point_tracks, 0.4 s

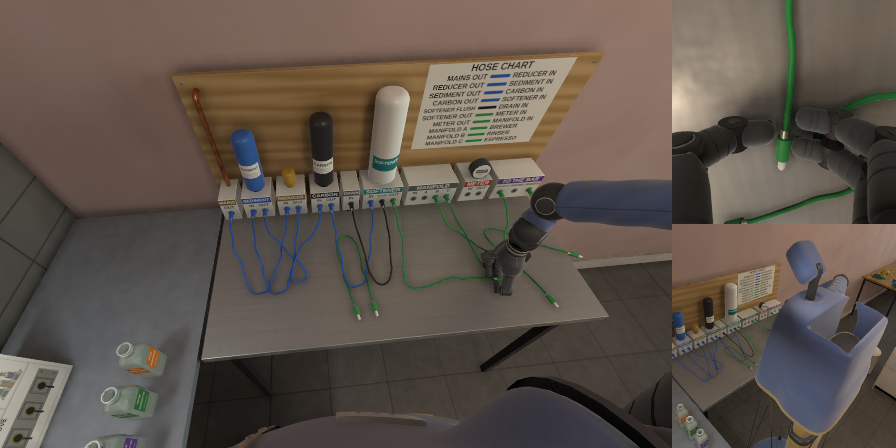R 512 181 988, 6 63 78, 7 -78 62, 16, tips 0 -20 158, 15 20 160, -15 18 160. Base. Head -9 51. Camera 890, -1 -63 -78
0: (507.2, 259.0, 0.894)
1: (494.5, 283.8, 0.977)
2: (491.6, 273.8, 0.999)
3: (0.000, -0.020, 0.158)
4: (0.015, 0.020, 0.160)
5: (-0.015, 0.018, 0.160)
base: (0.000, 0.000, 0.000)
head: (-0.157, 0.891)

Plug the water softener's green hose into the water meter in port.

0: (507.2, 259.4, 0.895)
1: (494.0, 282.6, 0.980)
2: (492.1, 275.9, 0.996)
3: (0.000, -0.015, 0.158)
4: (0.015, 0.014, 0.160)
5: (-0.015, 0.010, 0.161)
head: (-0.156, 0.891)
